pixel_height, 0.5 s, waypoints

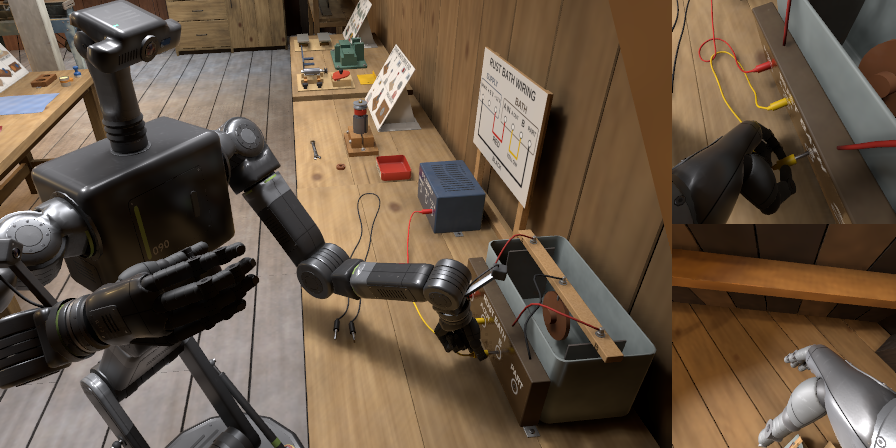R -138 317 435, 76 -9 64, 55 -43 -71, 96, tips 15 -12 123, 21 106 124, 4 106 125, -13 107 122, -28 104 102. L 263 794 708, 40 81 -43, 8 -50 -86, 2, tips 19 -34 106, 18 -57 109, 7 -46 62, -10 -43 55, -22 -42 50. Base. Camera 840, -2 55 84, 100 3 0

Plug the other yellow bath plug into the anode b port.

R215252522 L480358046500499500498t502491496i502509495m500500500r500501501l500500500 B500500500
